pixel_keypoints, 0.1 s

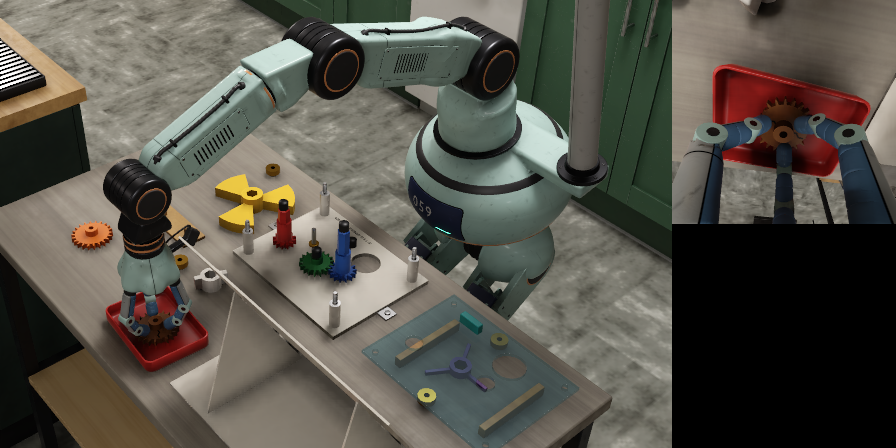R -282 150 1557, -1 78 63, 34 60 -73, 29, tips 0 -24 146, 18 10 145, -20 12 145. Base. Camera 1115, 2 -78 -63

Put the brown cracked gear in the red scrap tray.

R312553499318629496322651502t500503499i498499499m504497499 B500500500
